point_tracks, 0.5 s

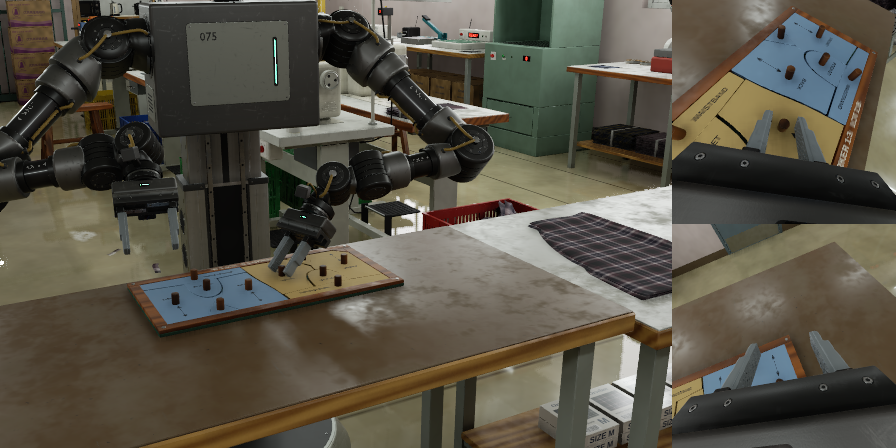R -317 33 1304, 22 84 -50, -96 10 -26, 70. L -107 85 1504, -49 81 -33, -75 -20 63, 32. Camera 563, -1 -95 -30
0: (143.2, 185.5, 1.364)
1: (176.5, 239.8, 1.316)
2: (122.8, 245.2, 1.292)
10: (311.5, 217.2, 1.543)
11: (271.8, 263.1, 1.521)
12: (290.4, 269.3, 1.488)

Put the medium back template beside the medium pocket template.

0: (143.2, 185.5, 1.364)
1: (176.4, 239.8, 1.316)
2: (122.8, 245.3, 1.292)
10: (310.8, 185.7, 1.524)
11: (270.6, 231.8, 1.501)
12: (289.4, 237.3, 1.468)
